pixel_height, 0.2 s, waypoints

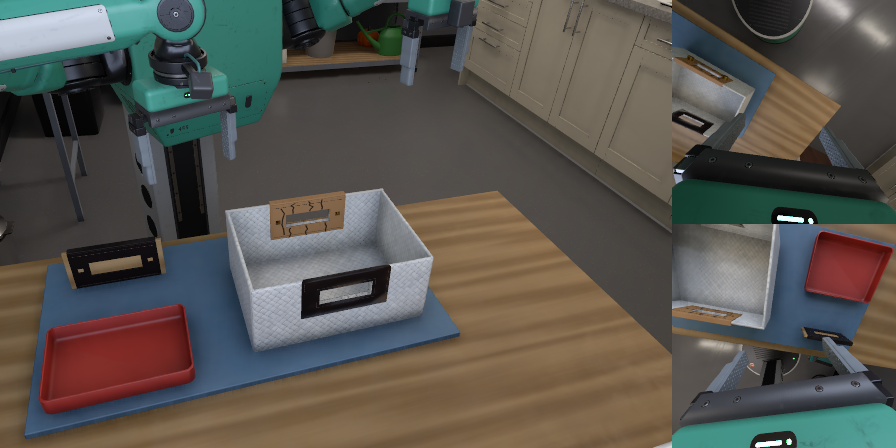R -184 373 658, 0 100 0, -77 0 -64, 110. L 170 289 841, 0 100 0, 77 0 64, 110. Camera 590, 3 58 81, 100 -5 0

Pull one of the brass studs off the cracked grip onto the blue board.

R190160217500500500460 L432068301500500500460
